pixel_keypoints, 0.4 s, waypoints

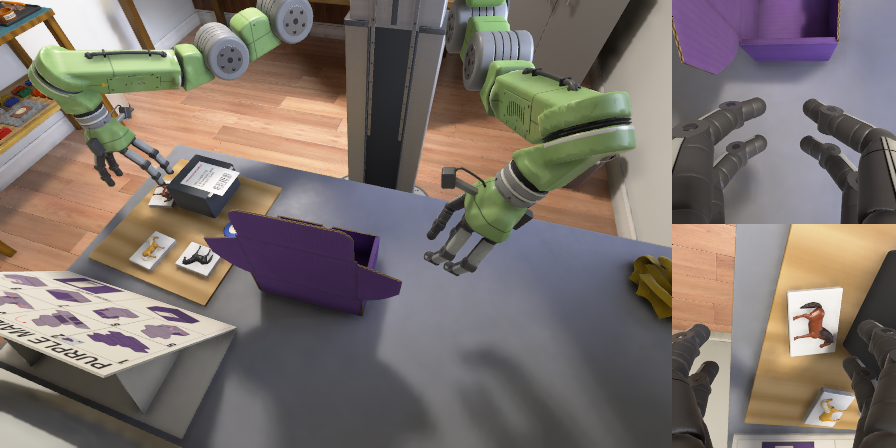R -474 -116 818, 14 64 76, 98 -1 -17, 123, tips 18 -70 147, 18 70 146, -18 63 149, -18 -70 147. L 173 40 552, -38 56 74, 27 -70 67, 30, tips 18 23 146, 18 -23 146, -18 -23 146, -18 23 146. Base. Camera 645, -4 -59 -81

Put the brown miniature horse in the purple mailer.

R277363505279422506334425510t500497499i500503500m500509497r500497500 L659467501606517500604551500t500500500i500500500m500500500r500501500 B500500500
